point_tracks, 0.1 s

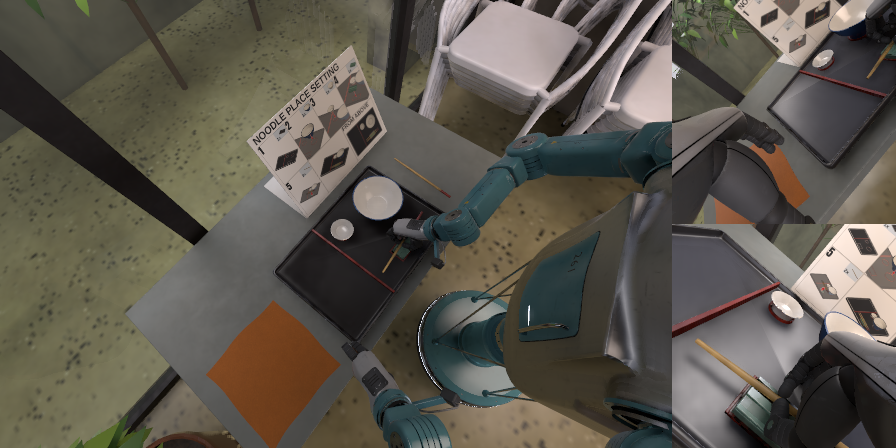R 187 58 905, -1 48 88, -82 -51 27, 0, tips 18 36 106, 19 55 108, 6 45 62. L 73 305 656, 6 40 91, 64 69 -34, 96, tips 15 12 123, 21 -106 124, 4 -106 125. Base. Camera 1681, -6 -40 -91
0: (408.5, 223.2, 0.799)
1: (402.7, 244.8, 0.902)
2: (396.6, 241.2, 0.907)
3: (0.018, 0.036, 0.106)
4: (0.019, 0.055, 0.108)
5: (0.006, 0.045, 0.062)
10: (372.4, 370.3, 0.546)
11: (389.0, 392.8, 0.636)
12: (351.4, 345.8, 0.676)
13: (0.015, 0.012, 0.123)
14: (0.021, -0.106, 0.124)
15: (0.004, -0.106, 0.125)
base: (0.000, 0.000, 0.000)

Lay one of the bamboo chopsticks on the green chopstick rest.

0: (408.5, 223.2, 0.799)
1: (403.3, 245.2, 0.901)
2: (396.1, 240.9, 0.908)
3: (0.018, 0.032, 0.107)
4: (0.018, 0.059, 0.108)
5: (0.006, 0.045, 0.063)
